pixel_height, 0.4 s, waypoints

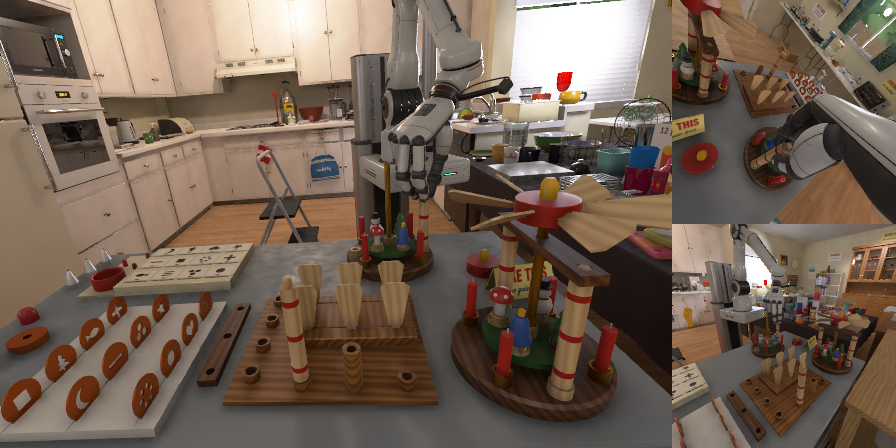R 175 204 708, -4 100 -1, -79 -4 -61, 14, tips 22 46 177, 34 81 178, 9 82 178, -14 61 80, -31 60 72. Base. Camera 371, -3 35 94, 100 8 0

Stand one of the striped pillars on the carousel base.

R424178191500500500522t500491500i500514500m500513500r500498506l501496505 B500500500
